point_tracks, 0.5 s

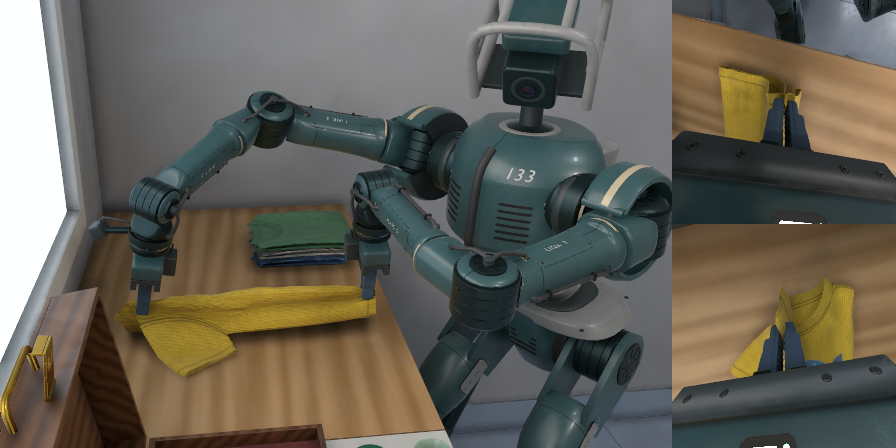R -326 138 1275, -22 83 51, -14 -54 83, 5. L 55 117 1339, -5 83 55, 13 55 -82, 5. Base. Camera 716, 2 -92 -40
0: (148.7, 246.3, 1.214)
1: (141.7, 308.9, 1.265)
2: (142.7, 299.7, 1.285)
10: (371.2, 233.0, 1.272)
11: (367.2, 293.0, 1.329)
12: (364.9, 284.4, 1.349)
base: (0.000, 0.000, 0.000)

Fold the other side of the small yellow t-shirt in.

0: (149.9, 218.2, 1.217)
1: (141.6, 274.9, 1.284)
2: (142.3, 263.8, 1.303)
10: (370.8, 206.2, 1.275)
11: (364.9, 261.0, 1.347)
12: (362.7, 250.6, 1.366)
